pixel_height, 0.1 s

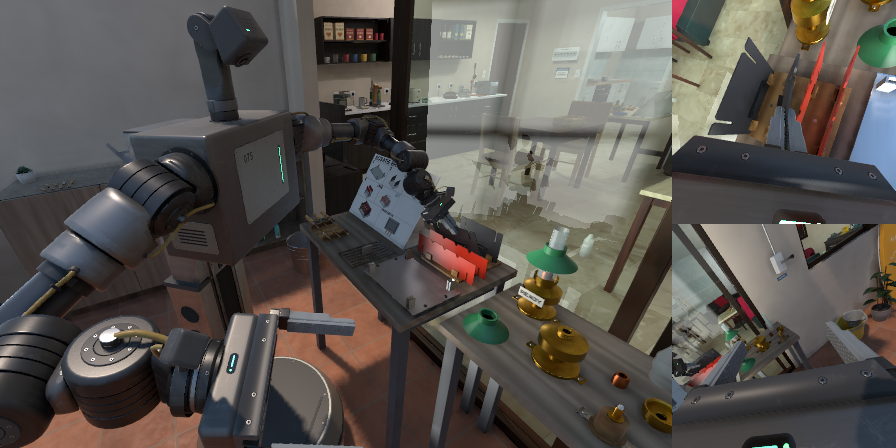R -3 275 200, 98 17 4, 0 21 -98, 110. L 385 510 929, 61 75 -24, -72 41 -57, 3. Base. Camera 634, -2 45 89, 100 4 0

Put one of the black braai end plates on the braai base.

R342381359500500500500 L457216175497499507497 B500500500
